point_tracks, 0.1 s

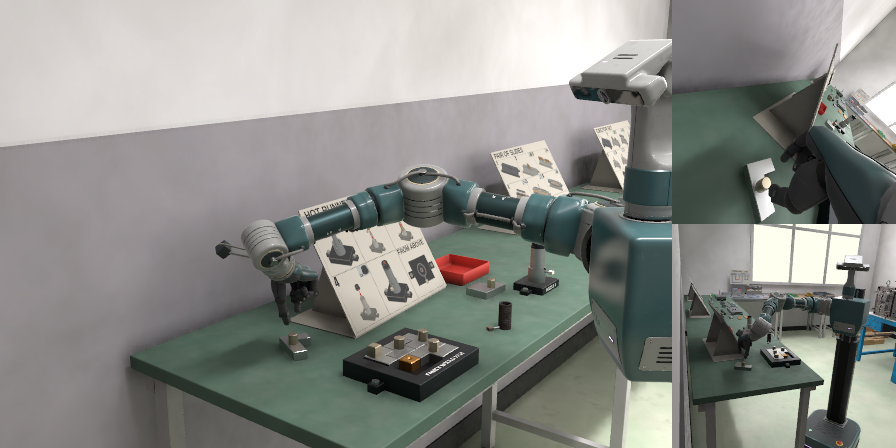R -89 179 1494, 7 93 37, 38 -37 85, 21, tips 15 22 125, 15 72 126, 6 43 74, -10 40 66, -21 39 59. Base. Camera 610, -1 -97 -23
0: (285.3, 257.5, 1.449)
1: (286.8, 315.8, 1.476)
2: (295.4, 306.4, 1.511)
3: (0.015, 0.022, 0.125)
4: (0.015, 0.072, 0.126)
5: (0.006, 0.043, 0.074)
6: (-0.010, 0.040, 0.066)
7: (-0.021, 0.039, 0.059)
base: (0.000, 0.000, 0.000)

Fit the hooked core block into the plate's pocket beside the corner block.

0: (285.7, 264.2, 1.453)
1: (287.1, 322.1, 1.481)
2: (295.6, 312.6, 1.515)
3: (0.015, 0.021, 0.124)
4: (0.015, 0.071, 0.126)
5: (0.006, 0.044, 0.074)
6: (-0.010, 0.040, 0.065)
